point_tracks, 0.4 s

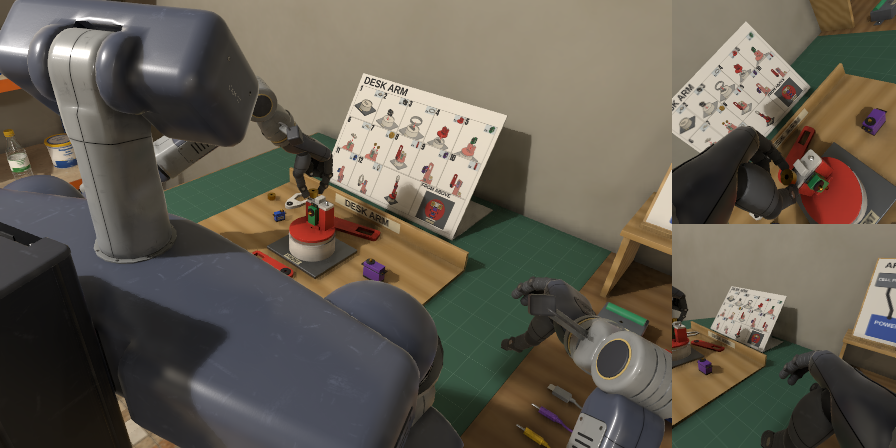R 264 139 730, -37 39 84, 45 -72 53, 68, tips 15 5 124, 24 89 125, 6 88 125, -10 40 66, -22 39 59. L -48 -70 1044, -4 84 54, -85 25 -46, 9, tips 15 -31 124, 15 -64 125, 6 -44 64, -10 -41 57, -22 -41 52. Base. Camera 657, 3 -84 -55
0: (580.8, 296.5, 0.629)
1: (508.0, 344.0, 0.707)
2: (523.4, 294.3, 0.753)
3: (0.015, 0.005, 0.124)
4: (0.024, 0.089, 0.125)
5: (0.006, 0.088, 0.125)
6: (-0.010, 0.040, 0.066)
7: (-0.022, 0.039, 0.059)
10: (312.9, 135.2, 0.979)
11: (305.8, 190.7, 1.037)
12: (317.8, 187.7, 1.050)
13: (0.015, -0.031, 0.124)
14: (0.015, -0.064, 0.125)
15: (0.006, -0.044, 0.064)
16: (-0.010, -0.041, 0.057)
17: (-0.022, -0.041, 0.052)
base: (0.000, 0.000, 0.000)

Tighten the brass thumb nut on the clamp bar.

0: (581.0, 296.7, 0.629)
1: (508.1, 344.2, 0.706)
2: (523.5, 294.4, 0.753)
3: (0.015, 0.006, 0.124)
7: (-0.021, 0.039, 0.059)
10: (313.0, 135.2, 0.979)
11: (311.0, 191.4, 1.035)
12: (313.3, 187.0, 1.052)
13: (0.016, -0.044, 0.120)
14: (0.017, -0.053, 0.121)
15: (0.006, -0.043, 0.070)
16: (-0.010, -0.041, 0.062)
17: (-0.021, -0.040, 0.056)
